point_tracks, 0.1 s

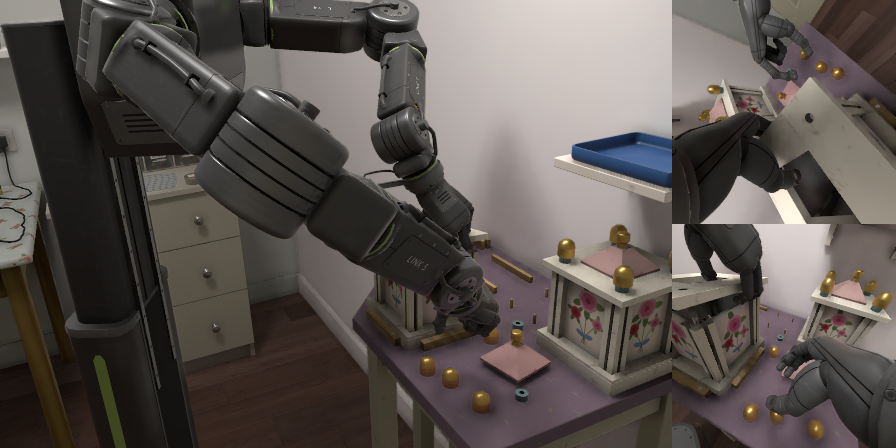R 170 145 846, -21 66 72, 90 -16 40, 33, tips 12 17 105, 20 62 105, 5 62 105, -8 34 56, -17 33 50. L 178 31 959, 17 58 80, -64 -55 54, 26, tips 12 -19 104, 19 -55 103, 6 -59 105, -9 -34 56, -18 -33 50. Base. Camera 555, -6 -93 -37
0: (484.9, 273.0, 0.760)
1: (437.3, 327.3, 0.836)
2: (467.3, 319.1, 0.857)
3: (0.012, 0.017, 0.105)
4: (0.020, 0.062, 0.105)
5: (0.005, 0.062, 0.105)
6: (-0.008, 0.034, 0.056)
7: (-0.017, 0.033, 0.050)
10: (442.2, 197.3, 0.863)
11: (433.8, 234.2, 0.972)
12: (454.6, 250.2, 0.947)
13: (0.012, -0.019, 0.104)
14: (0.019, -0.055, 0.103)
15: (0.006, -0.059, 0.105)
16: (-0.009, -0.034, 0.056)
17: (-0.018, -0.033, 0.050)
base: (0.000, 0.000, 0.000)

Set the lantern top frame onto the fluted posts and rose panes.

0: (485.1, 273.1, 0.760)
1: (437.4, 327.4, 0.836)
2: (467.5, 319.1, 0.857)
5: (0.005, 0.061, 0.105)
10: (441.3, 196.2, 0.864)
11: (429.0, 231.5, 0.977)
12: (459.7, 254.5, 0.939)
13: (0.012, -0.016, 0.104)
14: (0.020, -0.091, 0.102)
15: (0.006, -0.062, 0.105)
16: (-0.009, -0.034, 0.057)
17: (-0.017, -0.032, 0.050)
